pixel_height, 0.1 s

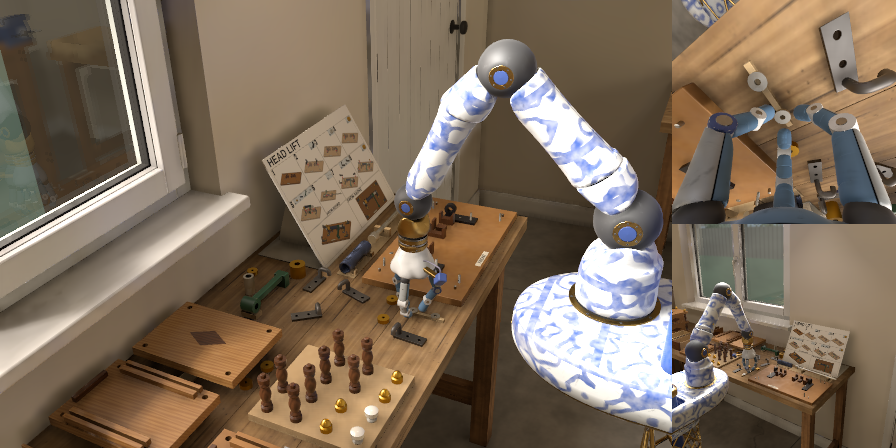R 122 871 1233, 0 100 0, -100 0 -3, 27, tips 0 -21 147, 18 11 147, -18 11 147. Base. Camera 893, -2 47 88, 100 5 0

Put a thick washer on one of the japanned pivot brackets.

R411305022500500500490t500506500i495497500m504497500 B500500500
